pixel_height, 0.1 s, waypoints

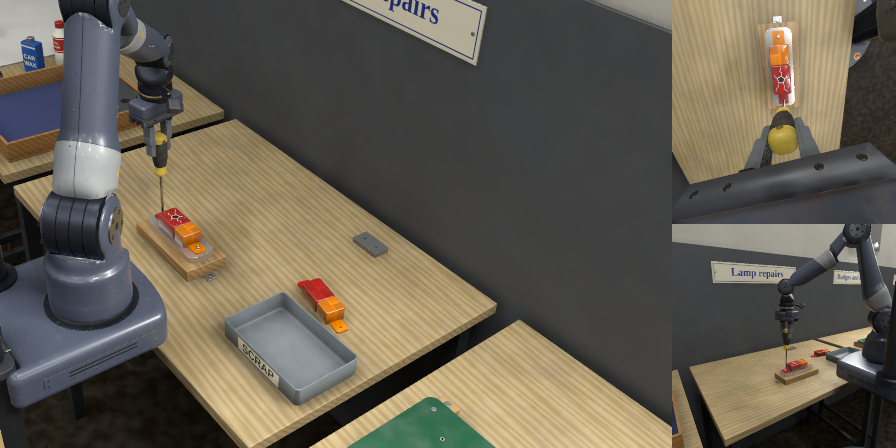R -314 903 1536, 0 100 1, -61 0 -79, 31. Base. Camera 1136, 4 57 82, 100 -8 0

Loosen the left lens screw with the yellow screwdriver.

R157146233500583501490 B500500500
